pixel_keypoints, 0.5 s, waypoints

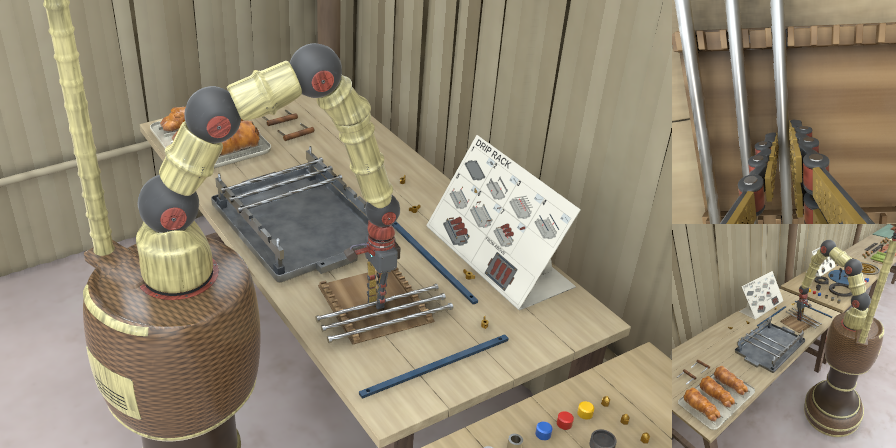R 108 192 2185, -1 82 58, -37 -54 76, 11. Base. Camera 1462, 0 -81 -58

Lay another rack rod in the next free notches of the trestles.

R537509489538570491534563488 B500500500
